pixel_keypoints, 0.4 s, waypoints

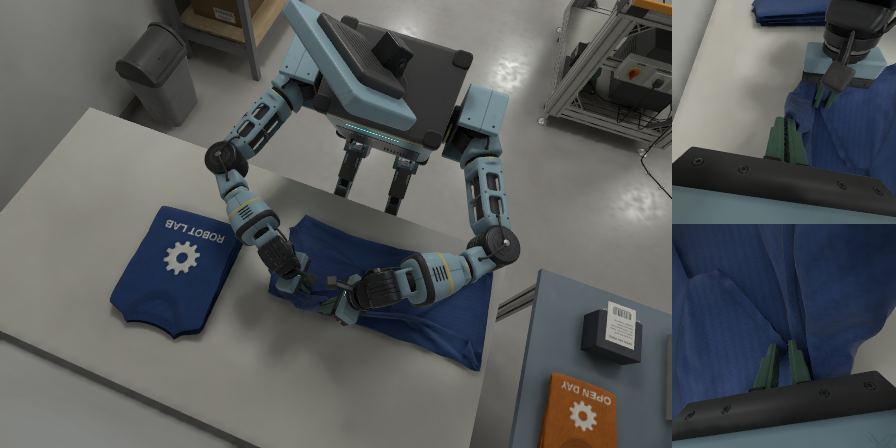R -85 188 1161, 32 55 77, -35 83 -44, 14. L -25 213 1011, -61 34 72, 34 -70 62, 3. Base. Camera 1159, 4 -42 -91

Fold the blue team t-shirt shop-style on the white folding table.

R450563484470583487463603483 L519608500492615502487630498 B500500500
